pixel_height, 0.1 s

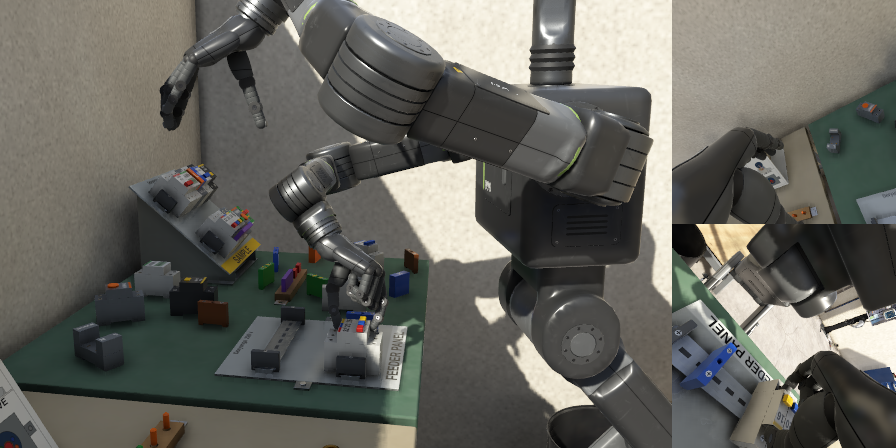R 36 386 957, -5 94 -32, 99 0 -16, 26, tips 15 18 124, 15 72 125, 6 45 63, -10 42 56, -22 42 51. L -161 70 897, 0 100 0, 100 0 5, 96, tips 15 12 123, 21 -106 124, 4 -106 125, -13 -107 122, -28 -104 102. Base. Camera 458, 0 23 97, 100 -1 0

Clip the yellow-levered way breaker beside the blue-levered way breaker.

R357320073500500500485t501511498i501489498m500500500r500501500l500500500 L217119387500500500500 B500500500
